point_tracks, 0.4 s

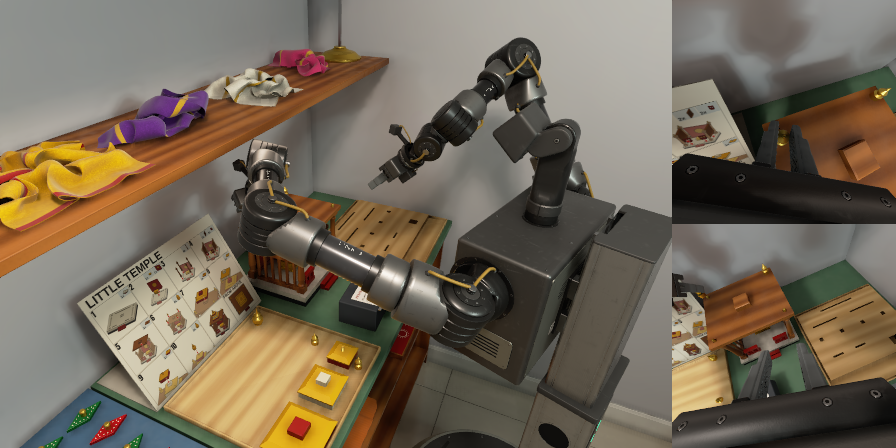R 114 -116 1248, -55 40 73, 61 -40 68, 34. L -246 -35 1276, -34 39 85, 84 -28 46, 16. Base. Camera 884, 0 -86 -51
0: (405.5, 159.0, 1.161)
1: (371.0, 184.2, 1.230)
2: (381.7, 177.6, 1.267)
10: (255.9, 191.3, 1.174)
11: (253.6, 208.8, 1.285)
12: (241.8, 212.2, 1.268)
base: (0.000, 0.000, 0.000)

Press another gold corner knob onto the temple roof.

0: (405.5, 159.1, 1.159)
1: (371.0, 184.3, 1.229)
2: (381.7, 177.6, 1.266)
10: (254.2, 190.3, 1.181)
11: (248.6, 208.5, 1.287)
12: (242.1, 210.4, 1.278)
